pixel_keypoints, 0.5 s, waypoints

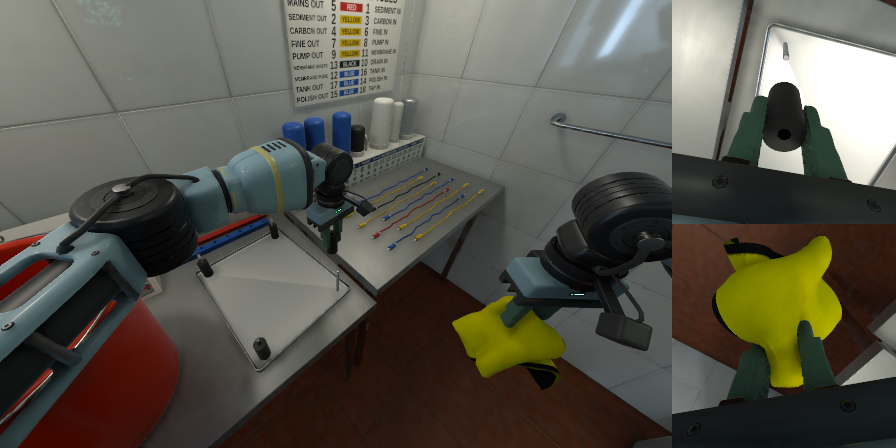R 294 152 359, 0 77 64, -100 -2 2, 23. L -11 41 582, 0 77 64, -71 45 -54, 28. Base. Head 0 40. Camera 617, 0 -77 -64

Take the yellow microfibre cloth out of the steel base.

R731569500691640500671639500 L495495569491551567500539555
